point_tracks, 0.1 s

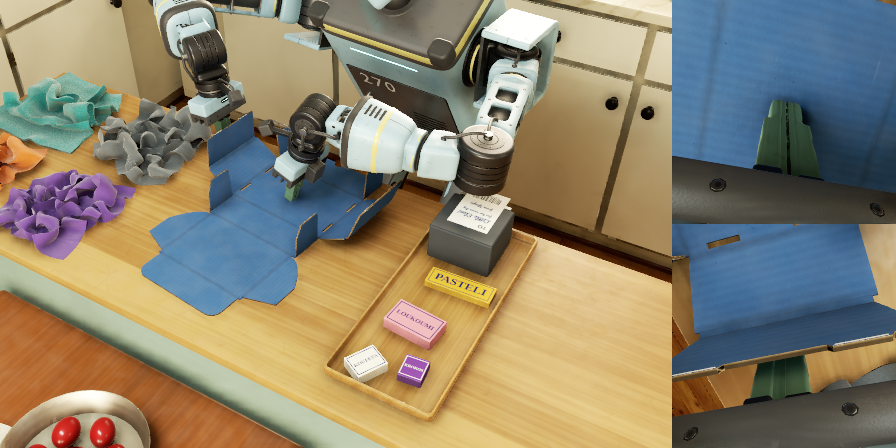R -227 -168 1635, 13 80 58, -61 52 -59, 0. L -88 -61 1565, -23 62 75, 61 -51 61, 0. Base. Camera 987, -1 -76 -65
0: (213.7, 90.7, 1.566)
1: (229.7, 140.3, 1.641)
2: (223.1, 144.8, 1.630)
10: (303.1, 151.1, 1.475)
11: (294.1, 189.8, 1.571)
12: (287.7, 194.7, 1.559)
base: (0.000, 0.000, 0.000)

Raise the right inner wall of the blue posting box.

0: (212.4, 99.4, 1.581)
1: (225.6, 147.3, 1.660)
2: (219.0, 151.7, 1.649)
10: (301.8, 158.7, 1.487)
11: (294.1, 195.6, 1.586)
12: (286.1, 201.8, 1.571)
